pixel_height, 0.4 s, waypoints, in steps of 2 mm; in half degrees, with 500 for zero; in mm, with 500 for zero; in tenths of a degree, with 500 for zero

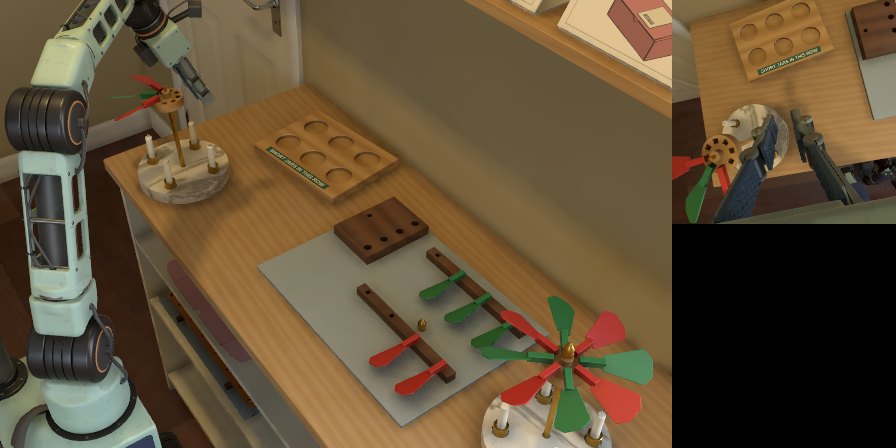R -277 882 1379, 33 91 24, 60 -1 -80, 22. Base. Camera 2019, -1 67 75, 100 2 0

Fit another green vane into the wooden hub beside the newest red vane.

R263126551502502496500 B500500500
